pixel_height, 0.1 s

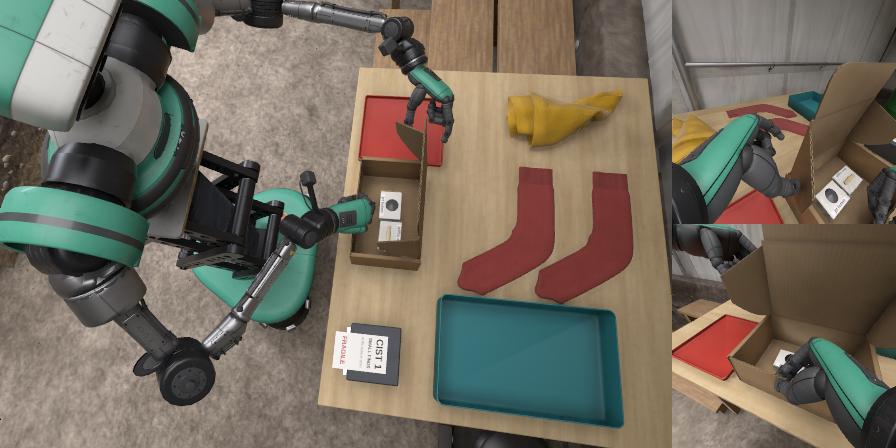R -37 911 345, 3 81 58, 100 -1 -4, 0, tips 16 40 124, 20 52 126, 5 51 125, -12 50 122, -28 48 109. L 121 810 454, -15 70 -69, -91 18 38, 44, tips 12 -7 124, 15 -87 125, 6 -44 75, -10 -40 66, -21 -39 60. Base. Camera 996, -9 95 30, 100 10 0

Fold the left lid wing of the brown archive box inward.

R357198081500500501501t504533482i499480491m500492496r501493497l501499499 L422144186500500500502t504501500i500500500m500500500r500500500l500500500 B500500500
